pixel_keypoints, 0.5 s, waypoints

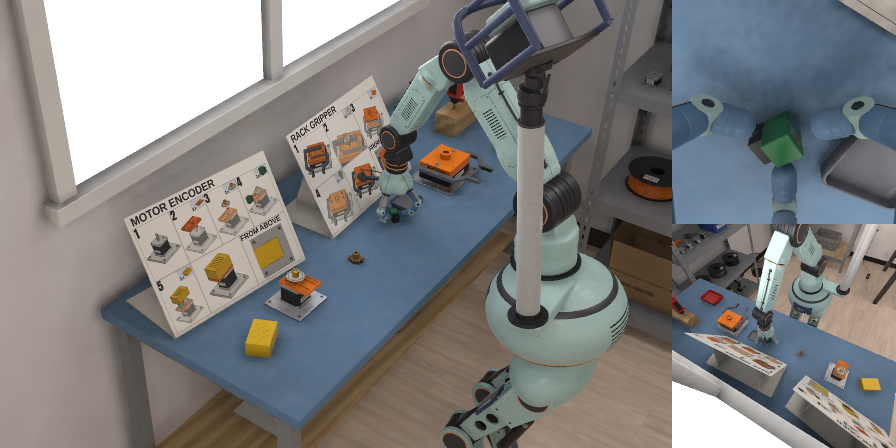R 157 -25 2561, -1 81 58, 60 -46 65, 40, tips 0 -29 132, 24 14 132, -24 14 132. Base. Camera 1479, 1 -81 -58

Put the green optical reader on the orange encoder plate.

R558430500552490503560481497t500510500i492496500m508495500 B500500500
